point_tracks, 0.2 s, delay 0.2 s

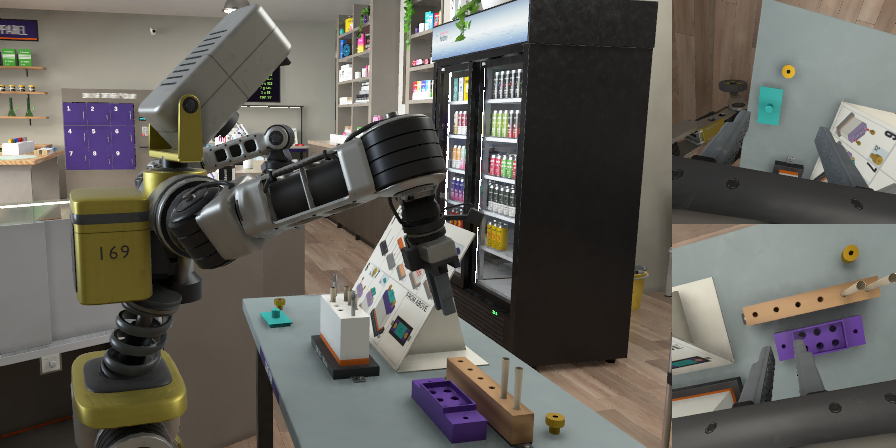R 181 134 1097, 27 94 22, 24 16 -96, 22. L -134 1 1583, -1 99 16, 97 -3 24, 72. Base. Camera 479, 1 -99 -16
0: (426.2, 236.3, 1.070)
1: (438.3, 299.8, 1.117)
2: (448.5, 306.8, 1.076)
10: (279.0, 173.9, 1.564)
11: (298.2, 223.0, 1.594)
12: (260.4, 224.3, 1.572)
base: (0.000, 0.000, 0.000)

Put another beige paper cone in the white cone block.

0: (472.4, 252.3, 1.003)
1: (483.5, 319.4, 1.049)
2: (496.2, 327.5, 1.009)
10: (279.1, 173.8, 1.564)
11: (298.2, 222.9, 1.594)
12: (260.5, 224.1, 1.572)
